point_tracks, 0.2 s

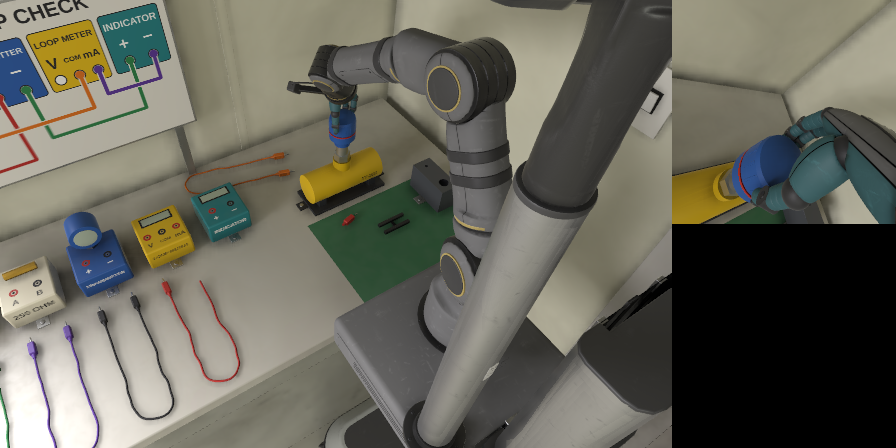R 13 -223 1057, -2 65 76, 36 -70 61, 52, tips 13 7 104, 17 72 105, 3 72 105. Base. Camera 882, 0 -64 -77
0: (342.9, 69.6, 0.967)
1: (334.9, 129.0, 1.035)
2: (346.8, 109.8, 1.080)
3: (0.013, 0.007, 0.104)
4: (0.017, 0.072, 0.105)
5: (0.003, 0.072, 0.105)
base: (0.000, 0.000, 0.000)

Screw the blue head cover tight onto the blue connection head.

0: (342.3, 69.2, 0.966)
1: (329.5, 122.5, 1.049)
2: (352.6, 114.1, 1.068)
3: (0.015, 0.023, 0.103)
4: (0.017, 0.062, 0.105)
5: (0.003, 0.064, 0.104)
